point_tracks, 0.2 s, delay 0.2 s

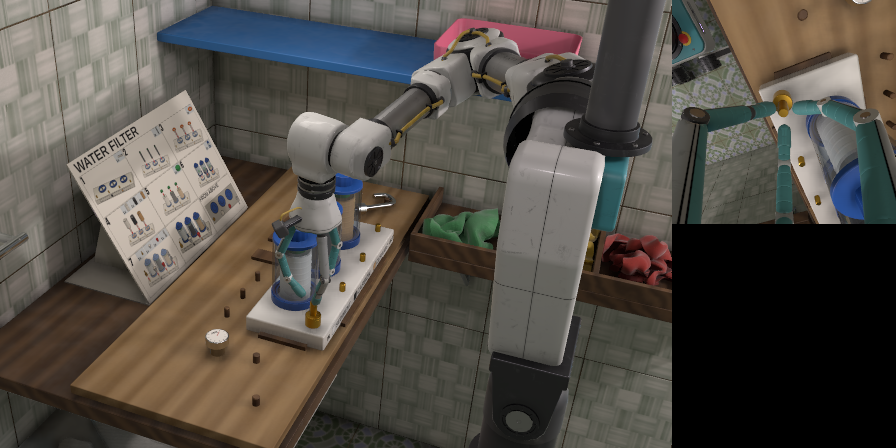R -40 117 1399, -4 83 55, -32 -54 78, 22, tips 0 -17 200, 15 9 200, -15 9 200. Base. Camera 1702, 5 -87 -50
0: (313.7, 233.6, 1.333)
1: (315.3, 298.9, 1.383)
2: (308.0, 284.3, 1.415)
3: (0.000, -0.017, 0.200)
4: (0.015, 0.009, 0.200)
5: (-0.015, 0.009, 0.200)
base: (0.000, 0.000, 0.000)

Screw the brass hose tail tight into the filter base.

0: (310.0, 232.2, 1.320)
1: (319.3, 293.7, 1.381)
2: (298.3, 285.5, 1.397)
5: (-0.014, 0.010, 0.200)
